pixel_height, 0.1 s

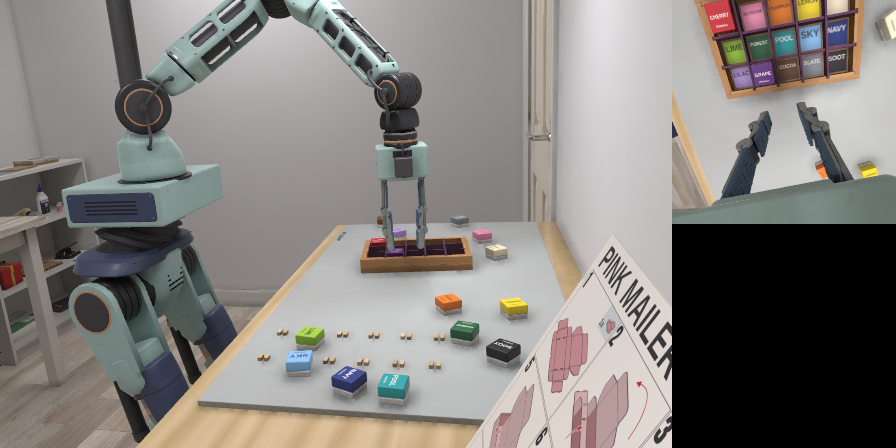R 111 310 1085, 0 100 1, 100 0 -3, 44. Base. Camera 401, -2 24 97, 100 8 0

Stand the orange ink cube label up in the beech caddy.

R415244091499490500500 B500500500
